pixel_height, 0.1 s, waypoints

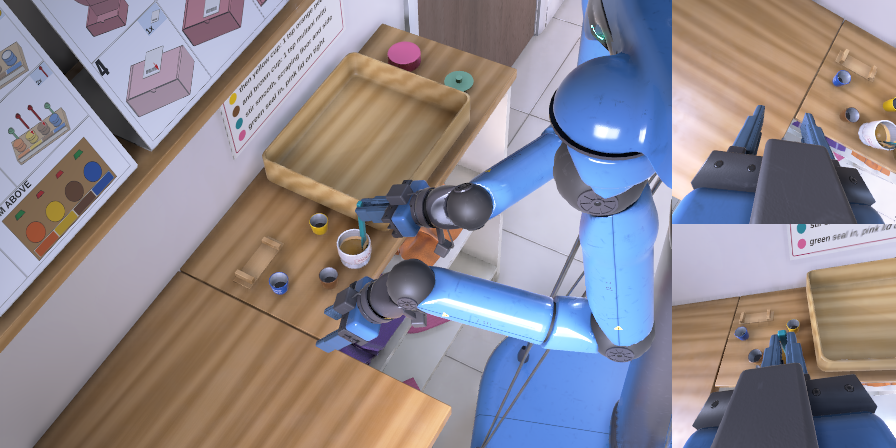R -79 1409 1103, -79 47 40, 45 0 89, 11. L -147 1435 874, -63 76 14, 22 0 98, 54. Base. Camera 1554, -8 79 60, 100 10 0

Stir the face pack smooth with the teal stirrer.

R355202145500500500489 L329328118 B500500500
